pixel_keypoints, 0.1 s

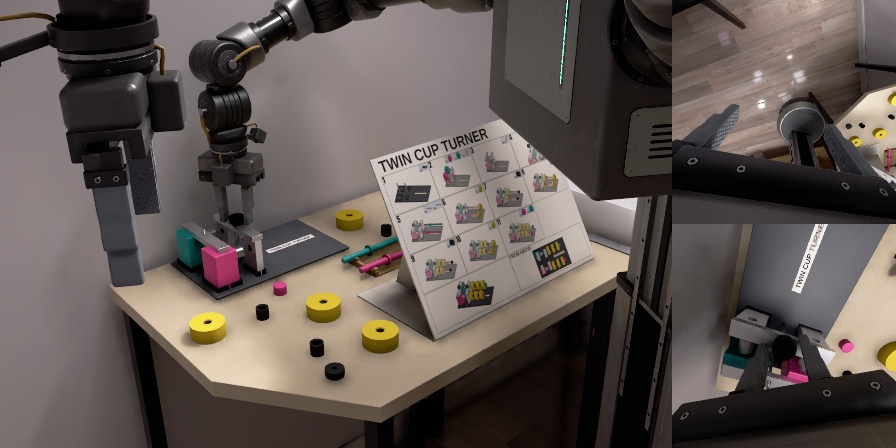R -186 -15 1393, 4 91 42, 94 10 -31, 39. L -146 4 551, 4 91 42, -12 -41 90, 110. Camera 668, -4 -91 -42

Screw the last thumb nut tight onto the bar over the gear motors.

R394388494383477495418482493 L275266500
